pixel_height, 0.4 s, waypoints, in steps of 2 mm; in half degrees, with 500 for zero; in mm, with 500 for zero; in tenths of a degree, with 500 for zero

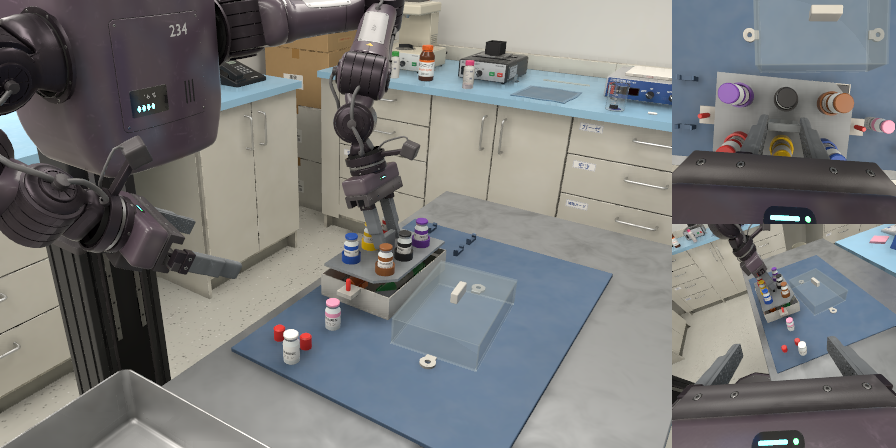R -162 348 671, 63 51 58, 62 11 -78, 110. L 91 472 945, 28 94 -19, -58 0 -82, 39. Base. Camera 1420, 0 43 90, 100 0 0

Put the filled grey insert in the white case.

R205245536500500500500 L386241469500500500493
